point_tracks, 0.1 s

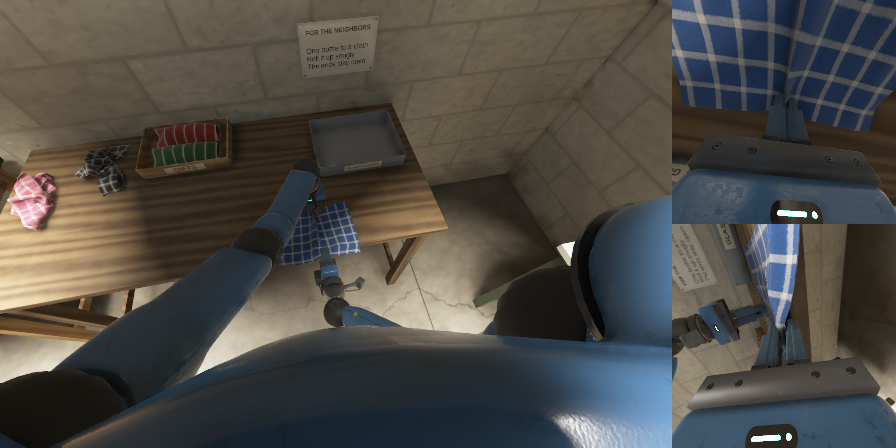R -36 98 877, -18 -62 76, 7 76 64, 13. L -85 -47 955, 0 48 88, -98 17 -9, 5. Base. Camera 836, 0 -48 -88
0: (330.1, 280.8, 0.785)
1: (323.6, 248.9, 0.866)
2: (324.6, 255.7, 0.887)
10: (308.4, 190.5, 0.849)
11: (308.0, 210.5, 0.953)
12: (314.8, 209.4, 0.956)
base: (0.000, 0.000, 0.000)

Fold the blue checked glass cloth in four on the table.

0: (330.3, 280.0, 0.771)
1: (323.8, 248.0, 0.853)
2: (324.7, 254.0, 0.871)
10: (308.4, 188.1, 0.838)
11: (308.1, 208.6, 0.942)
12: (314.8, 207.5, 0.945)
